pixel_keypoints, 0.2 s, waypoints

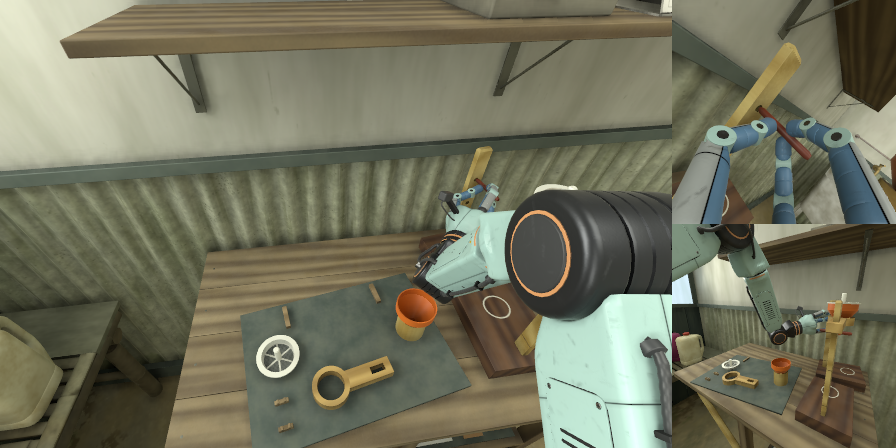R 339 -71 694, 58 -69 43, 78 30 -55, 12, tips 0 -18 147, 11 5 146, -11 6 146. Base. Head 16 43. Camera 738, 0 -73 -68

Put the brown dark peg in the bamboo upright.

R624503509641447504651450514t500499501i497500499m503499499 E500501
